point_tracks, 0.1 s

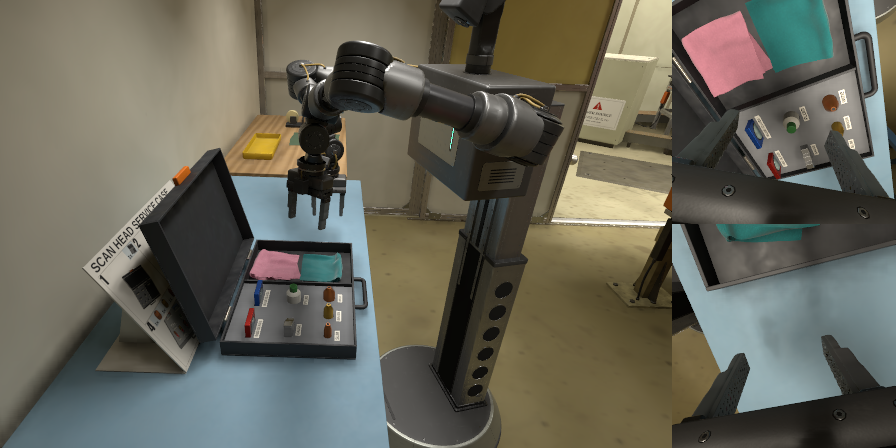R -27 -40 1305, -3 89 45, -100 -3 0, 74. L -75 -13 1036, -10 92 38, 81 30 -50, 88. Base. Camera 697, 3 -88 -47
0: (327.4, 175.2, 1.251)
1: (341.3, 211.0, 1.305)
2: (312.1, 210.2, 1.304)
10: (309.6, 172.4, 0.990)
11: (322.5, 224.2, 1.009)
12: (289.9, 211.7, 1.063)
base: (0.000, 0.000, 0.000)

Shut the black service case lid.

0: (326.2, 173.3, 1.264)
1: (340.9, 208.4, 1.321)
2: (310.0, 207.4, 1.321)
10: (301.7, 158.6, 0.968)
11: (308.5, 215.3, 0.964)
12: (278.0, 196.8, 1.050)
